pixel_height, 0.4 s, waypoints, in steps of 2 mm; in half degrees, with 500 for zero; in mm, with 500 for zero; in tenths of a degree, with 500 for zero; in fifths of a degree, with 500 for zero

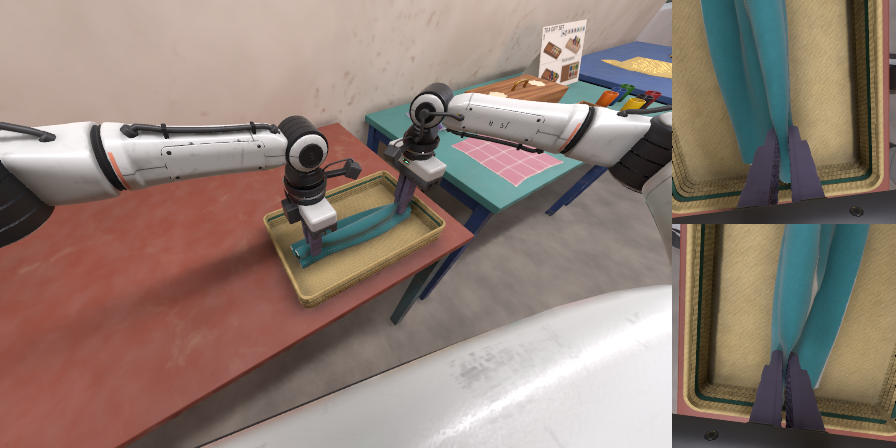R 169 429 416, 0 100 0, -50 0 87, 5. L -51 429 290, -1 100 0, 50 0 -87, 11. Base. Head -18 50. Camera 1288, 0 77 64, 100 0 0

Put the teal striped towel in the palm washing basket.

R396208424501499500495 L312248423500500500495 B500500500 E501500
